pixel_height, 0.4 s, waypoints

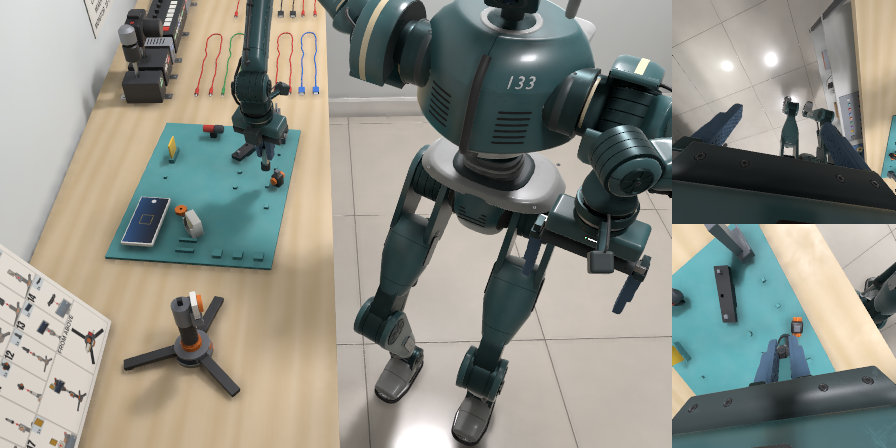R -162 918 1131, 3 98 21, 92 6 -38, 15. L 312 653 531, 0 100 0, -85 0 53, 110. Base. Camera 1025, 0 71 70, 100 0 0

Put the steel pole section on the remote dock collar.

R247172140490566509485 L573282372 B500500500
